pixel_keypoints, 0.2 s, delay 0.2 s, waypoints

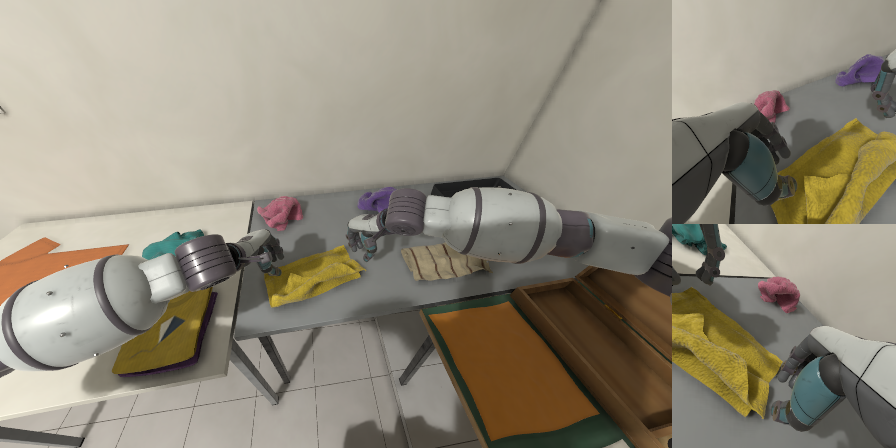R 80 85 704, 3 75 67, -54 -55 64, 31, tips 22 32 153, 30 83 155, 6 84 154. L -172 113 649, 27 61 74, 14 74 -66, 30, tips 21 -33 153, 30 -83 154, 5 -83 155. Base. Head -10 42. Camera 1416, 0 -74 -67

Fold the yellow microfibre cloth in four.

R527492500530545499517527502t500499500i500501500m500501500 L419518511437569499440544510t500500500i500501500m500500499 B500500500 E500500
